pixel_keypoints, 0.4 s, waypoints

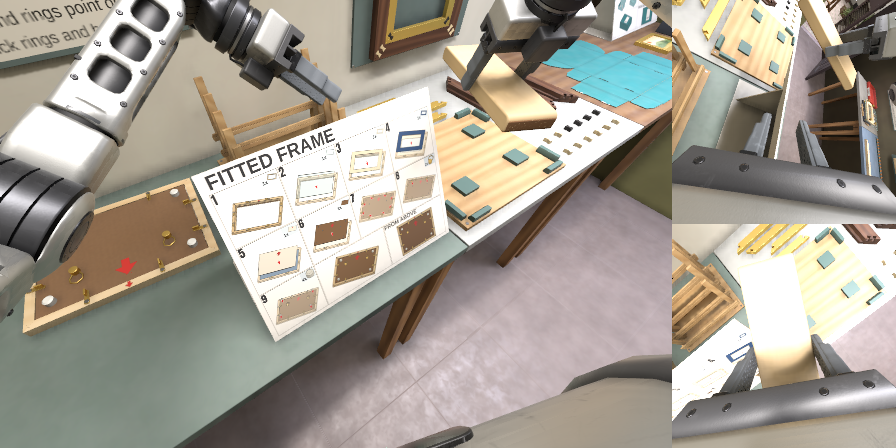R 245 -226 473, -5 27 96, 99 -11 8, 71. L -17 -193 450, 77 36 54, 48 25 -84, 36. Base. Head -16 51. Camera 531, 0 -63 -78

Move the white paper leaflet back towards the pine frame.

R711169498630284499679279498 L430290556507359552490360546 B500500500
